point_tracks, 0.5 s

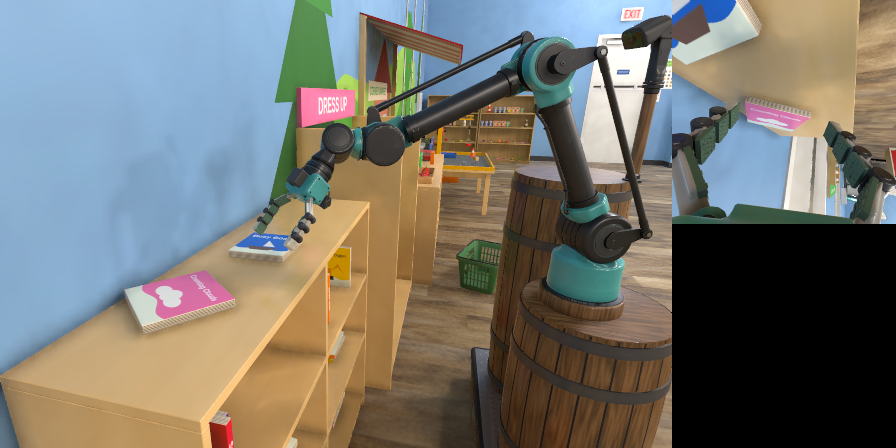R -134 30 869, -54 82 -20, 64 24 -73, 108. Camera 1276, 0 -95 -30
0: (302.8, 191.6, 0.892)
1: (256.4, 229.5, 0.915)
2: (288.5, 245.9, 0.822)

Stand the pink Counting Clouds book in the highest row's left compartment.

0: (246.8, 196.9, 0.824)
1: (197.1, 241.8, 0.829)
2: (236.8, 257.2, 0.752)
